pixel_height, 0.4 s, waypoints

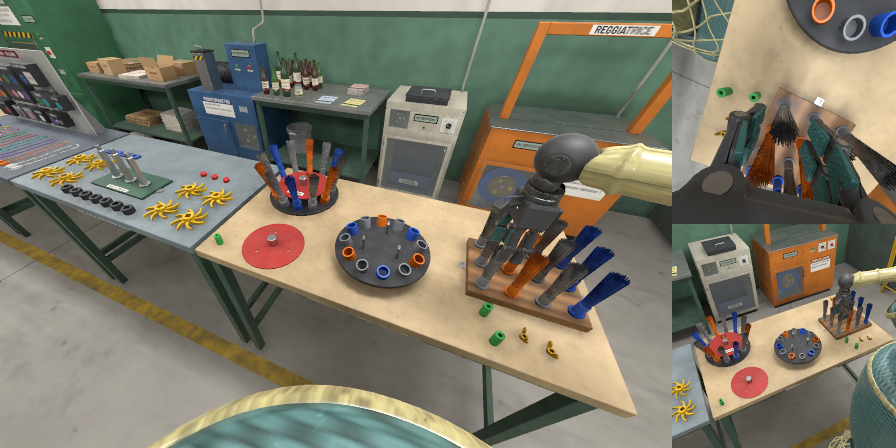R 414 438 410, 0 100 0, 24 0 97, 57. Base. Camera 627, 0 67 75, 100 0 0

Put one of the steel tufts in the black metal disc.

R493265114500503500500 B500500500
